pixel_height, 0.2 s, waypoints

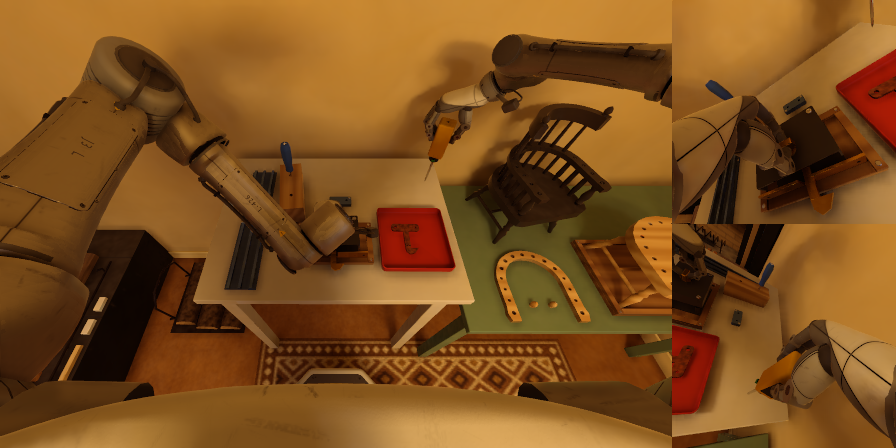R 289 458 608, 2 100 3, -90 0 43, 36, tips 14 23 134, 25 75 135, 7 75 135, -12 75 131. L -8 595 386, 0 100 4, 10 4 -99, 0, tips 18 -41 122, 19 -63 124, 7 -48 68, -12 -47 60. Base. Head 0 55. Camera 681, 0 82 57, 100 0 0

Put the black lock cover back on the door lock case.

R441135224500500500485t509540485i498477492m499488496r500494499 L332231086500500500500t504473486i505525484m500500500r500501500 B500500500
